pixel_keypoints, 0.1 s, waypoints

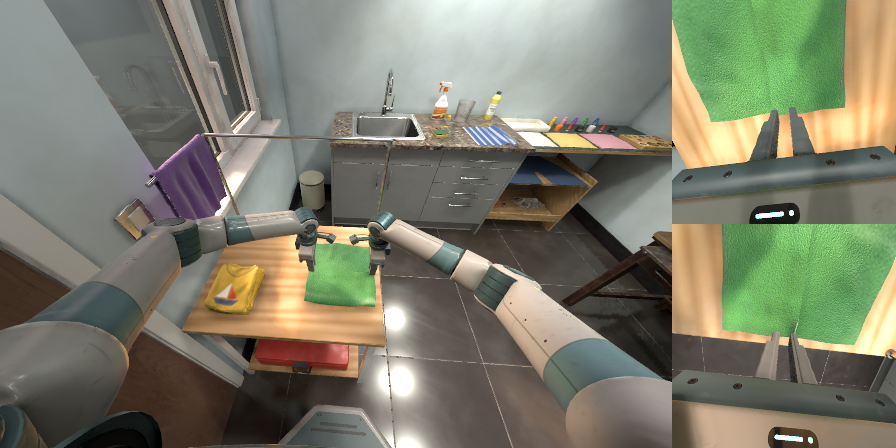R 142 179 880, 0 68 73, 8 -73 68, 16. L -96 166 893, 0 68 73, -7 73 -68, 18. Base. Head 4 45. Camera 1629, 0 -70 -71

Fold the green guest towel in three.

R539541496 L472536495474567500476559491 B500500500 E500504
